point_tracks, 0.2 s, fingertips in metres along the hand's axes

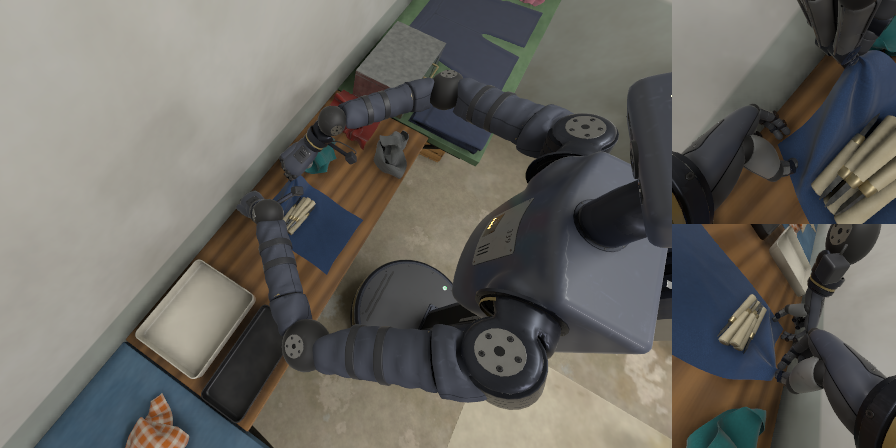R -128 -150 913, -32 15 94, -64 70 -33, 0, tips 15 40 124, 16 54 125, 6 45 63, -10 43 56, -22 42 51. L -229 -33 930, -6 38 92, 65 72 -26, 39, tips 15 -19 124, 24 -73 125, 6 -74 125, -10 -40 66, -22 -39 60. Base. Camera 876, 7 -38 -92
0: (301.4, 160.3, 0.801)
1: (295.0, 171.6, 0.917)
2: (290.6, 175.9, 0.910)
3 thumb: (0.015, 0.040, 0.124)
4 index: (0.016, 0.054, 0.125)
5 middle: (0.006, 0.045, 0.063)
6 ring: (-0.010, 0.043, 0.056)
7 little: (-0.022, 0.042, 0.051)
10: (253.3, 194.1, 0.819)
11: (266.5, 219.2, 0.922)
12: (255.4, 205.6, 0.937)
13 thumb: (0.015, -0.019, 0.124)
14 index: (0.024, -0.073, 0.125)
15 middle: (0.006, -0.074, 0.125)
16 ring: (-0.010, -0.040, 0.066)
17 little: (-0.022, -0.039, 0.060)
base: (0.000, 0.000, 0.000)

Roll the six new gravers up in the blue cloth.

0: (301.0, 160.2, 0.802)
1: (294.8, 171.6, 0.917)
2: (290.3, 175.8, 0.911)
3 thumb: (0.016, 0.047, 0.121)
4 index: (0.017, 0.048, 0.122)
7 little: (-0.021, 0.041, 0.051)
10: (254.2, 195.3, 0.823)
11: (266.4, 219.2, 0.927)
12: (257.4, 208.3, 0.940)
13 thumb: (0.016, -0.028, 0.123)
14 index: (0.024, -0.068, 0.125)
15 middle: (0.006, -0.070, 0.124)
16 ring: (-0.010, -0.040, 0.063)
17 little: (-0.021, -0.040, 0.058)
